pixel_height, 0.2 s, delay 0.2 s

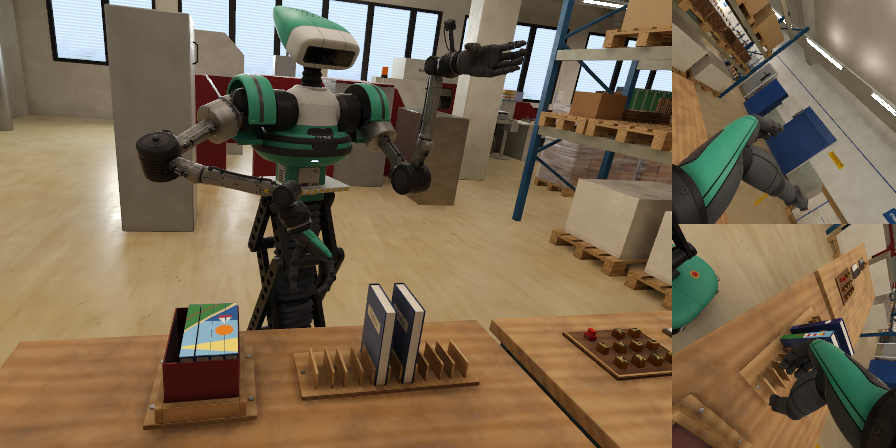R -29 476 897, -16 90 -40, 88 31 35, 41, tips 15 19 124, 21 75 125, 4 75 125, -12 75 122, -28 77 109. L 355 -85 1062, -14 -12 -98, -99 8 14, 96, tips 15 12 123, 21 -106 124, 4 -106 125, -13 -107 122, -28 -104 102. Base. Camera 662, 3 33 94, 100 -9 0

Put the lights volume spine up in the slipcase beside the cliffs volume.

R334292153468497484499t500500500i500500500m500499500r500500500l500500500 L494046747
